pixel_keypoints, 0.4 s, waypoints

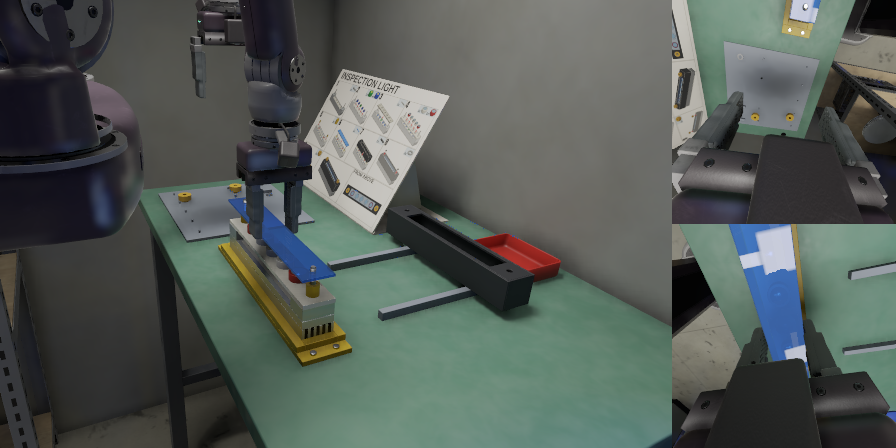R -91 2 751, -6 92 39, 88 -14 45, 45. L -182 -234 890, -5 92 39, -88 14 -45, 94. Base. Camera 405, 5 -92 -39

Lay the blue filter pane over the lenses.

R438397509419519512455510505 L393187500360299499427297502 B500500500
